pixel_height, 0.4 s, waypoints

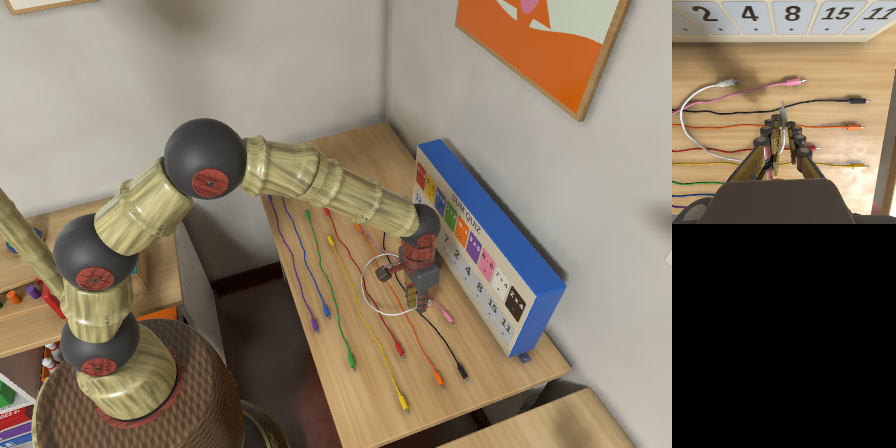R 143 904 595, 8 100 3, 36 0 -93, 11. Camera 989, -4 72 69, 100 6 0

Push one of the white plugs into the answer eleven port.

R460331073500505499489
